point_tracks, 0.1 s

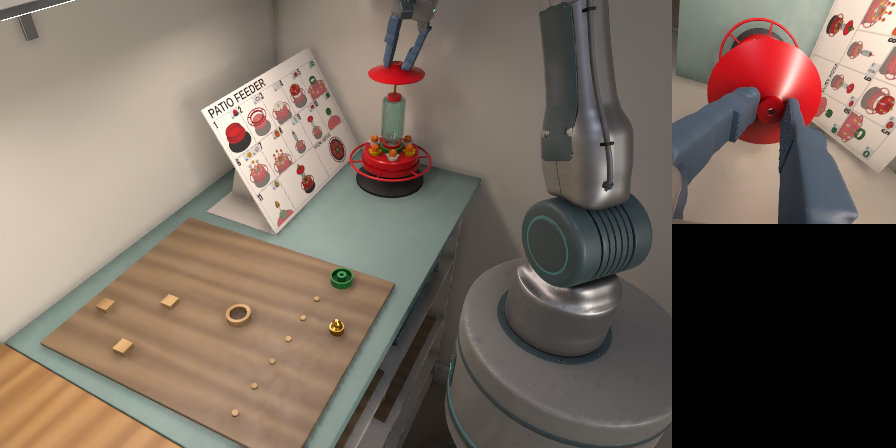R 121 -356 1103, -16 74 65, -90 -38 20, 26. Base. Camera 694, -1 -79 -61
0: (404.3, 3.3, 1.025)
1: (400.4, 63.0, 1.098)
2: (380.7, 56.4, 1.108)
base: (0.000, 0.000, 0.000)

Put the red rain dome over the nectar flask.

0: (403.8, 7.1, 1.030)
1: (397.9, 65.6, 1.104)
2: (382.4, 60.4, 1.112)
